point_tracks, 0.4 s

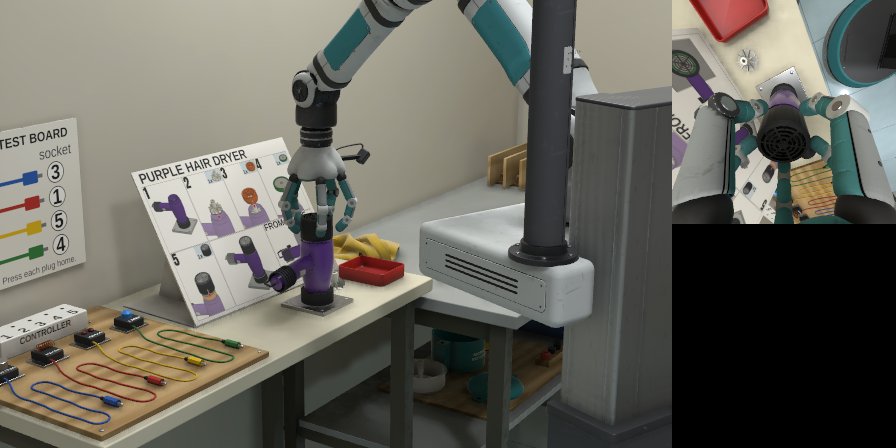R -36 -1 2054, 0 96 27, -44 24 -87, 69, tips 0 -43 146, 40 -13 146, 25 34 146, -25 34 146, -40 -13 146. Camera 706, 0 -96 -27
0: (315.5, 159.0, 2.022)
1: (326.5, 216.6, 2.093)
2: (304.8, 228.1, 2.016)
3: (0.000, -0.043, 0.146)
4: (0.040, -0.013, 0.146)
5: (0.025, 0.034, 0.146)
6: (-0.025, 0.034, 0.146)
7: (-0.040, -0.013, 0.146)

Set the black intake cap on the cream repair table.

0: (314.8, 159.1, 2.022)
1: (338.6, 220.4, 2.066)
2: (292.1, 224.2, 2.043)
4: (0.041, -0.013, 0.146)
